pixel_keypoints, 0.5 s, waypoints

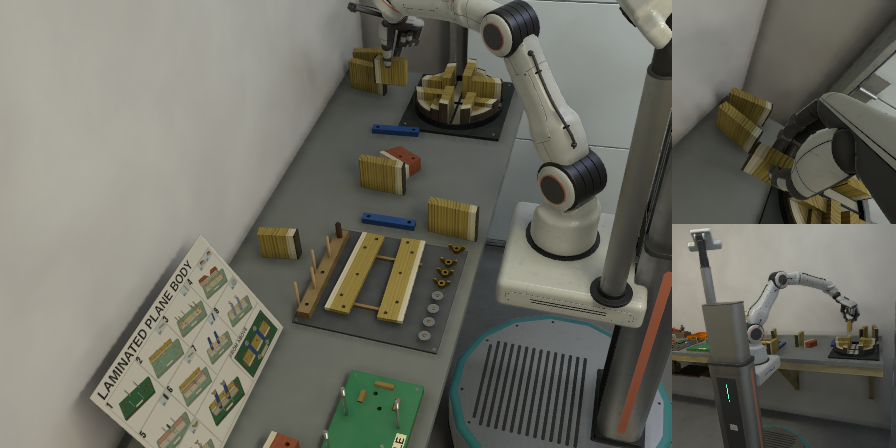R 160 -489 2165, -4 70 71, 34 -66 67, 21, tips 22 46 176, 34 88 178, 9 88 178, -14 59 80, -31 59 73. Base. Camera 2164, -9 -73 -68

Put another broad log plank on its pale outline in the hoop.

R598185501592243503594237499t502515496i499493498m500493497r499501499l500501499 B500500500
